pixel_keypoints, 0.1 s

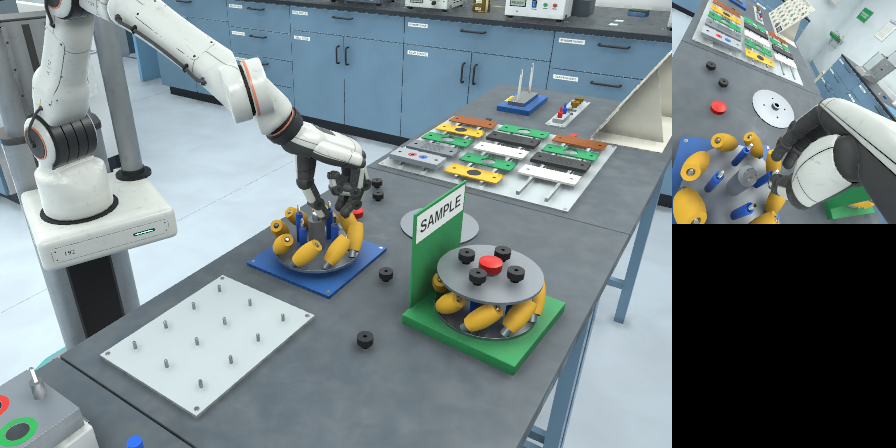R -5 -30 1080, 8 85 51, 91 -27 32, 18, tips 21 47 176, 34 86 178, 9 85 178, -14 58 86, -31 56 78. Camera 616, -2 -87 -48

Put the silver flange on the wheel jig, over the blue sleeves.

R491363486488457488504451486t500501500i500501500m500500500r500500505l501501503
